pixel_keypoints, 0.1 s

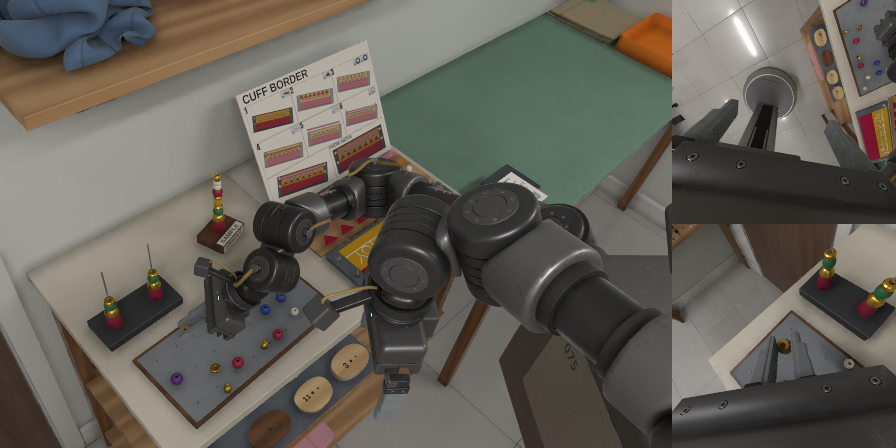R -267 189 1078, -77 53 36, -20 -73 65, 17. L 48 162 702, -12 68 73, -9 -74 67, 110. Base. Camera 1060, 12 -68 -73

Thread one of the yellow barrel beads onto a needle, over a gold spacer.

R394563509347625509346604506 L559616500 B500500500
